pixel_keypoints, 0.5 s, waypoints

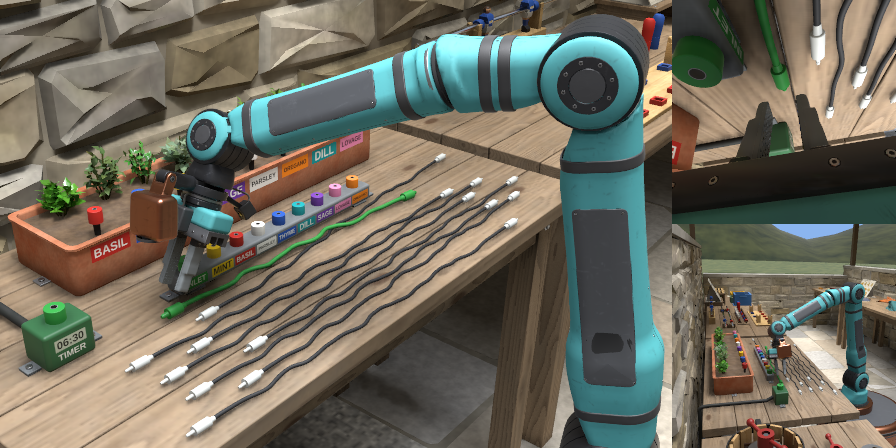R -245 85 1280, -33 94 6, 77 30 -57, 26. Camera 1527, 1 -89 -46

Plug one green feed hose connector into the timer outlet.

R367509516
